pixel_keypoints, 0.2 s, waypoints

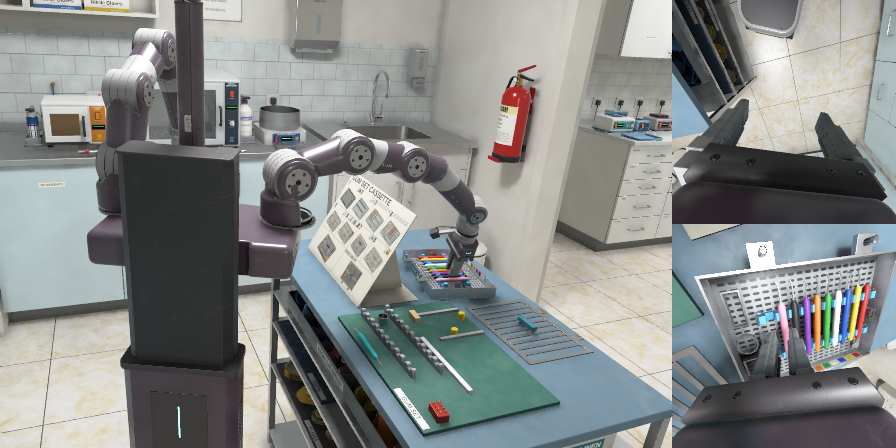R 349 134 1692, -13 77 62, -21 -63 75, 16. L -443 -60 1669, -7 93 36, -100 -8 1, 94. Base. Camera 776, 7 -93 -36

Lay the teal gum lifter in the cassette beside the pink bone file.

R627510479618565478613552478 L349410500 B500500500
